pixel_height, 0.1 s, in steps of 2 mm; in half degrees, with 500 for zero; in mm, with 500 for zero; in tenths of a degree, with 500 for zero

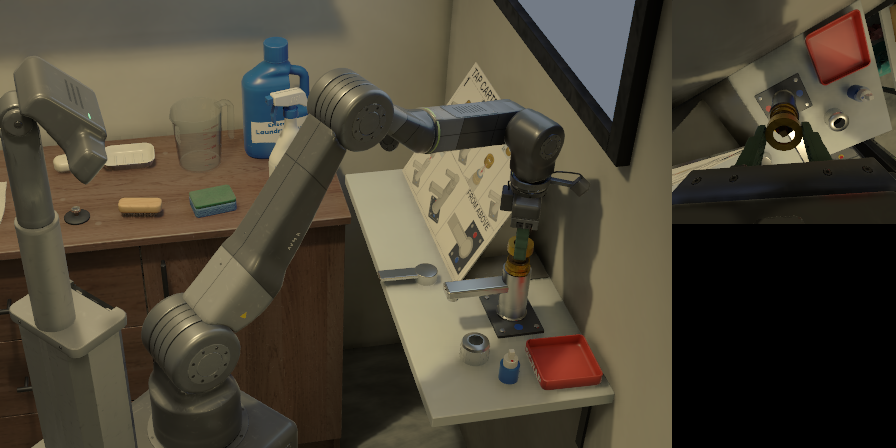R 345 1154 1526, 0 100 0, -20 0 -98, 45. Base. Camera 2183, 1 59 81, 100 -1 0

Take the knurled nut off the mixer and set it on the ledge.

R516228531500506500490
